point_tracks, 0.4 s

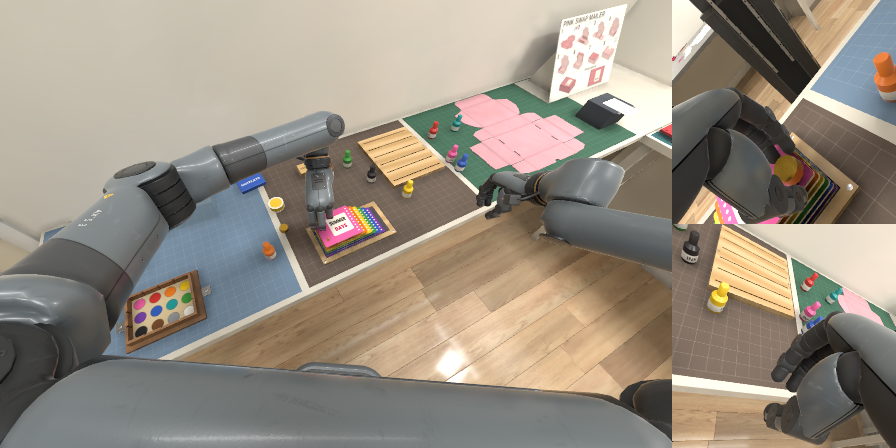R 366 -39 613, -1 56 83, -1 -83 56, 21, tips 17 28 123, 25 66 125, 6 66 124, -13 40 67. L -50 -17 682, 3 59 80, -11 -80 59, 33, tips 17 -22 123, 26 -71 124, 6 -71 124, -13 -40 65. Base. Head 4 56. Camera 640, 0 -56 -83
0: (516.4, 170.6, 0.513)
1: (489.3, 213.6, 0.602)
2: (483.5, 200.1, 0.625)
3: (0.017, 0.028, 0.123)
4: (0.025, 0.066, 0.125)
5: (0.006, 0.066, 0.124)
6: (-0.013, 0.040, 0.067)
10: (311.9, 184.8, 0.585)
11: (315.9, 209.2, 0.698)
12: (317.2, 224.5, 0.666)
13: (0.017, -0.022, 0.123)
14: (0.026, -0.071, 0.124)
15: (0.006, -0.071, 0.124)
16: (-0.013, -0.040, 0.065)
base: (0.000, 0.000, 0.000)
head: (0.068, 0.977)

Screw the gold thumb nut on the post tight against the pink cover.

0: (516.3, 170.6, 0.513)
1: (489.2, 213.6, 0.601)
2: (483.4, 200.1, 0.624)
5: (0.006, 0.067, 0.124)
10: (312.5, 185.8, 0.584)
11: (309.6, 212.2, 0.692)
12: (323.8, 222.2, 0.671)
13: (0.016, -0.022, 0.123)
14: (0.026, -0.072, 0.124)
16: (-0.013, -0.040, 0.066)
